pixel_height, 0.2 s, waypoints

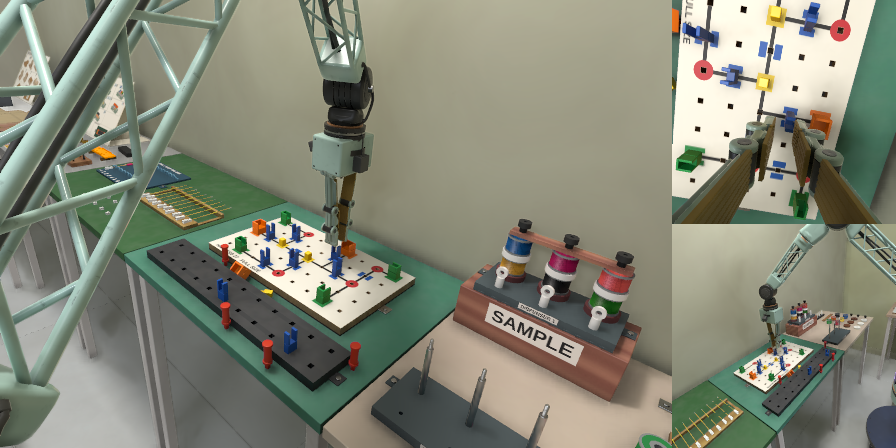R 33 449 893, 0 100 0, 63 0 78, 24. Base. Camera 530, 3 43 90, 100 -7 0

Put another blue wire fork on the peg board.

R333237081500484500500 B500500500
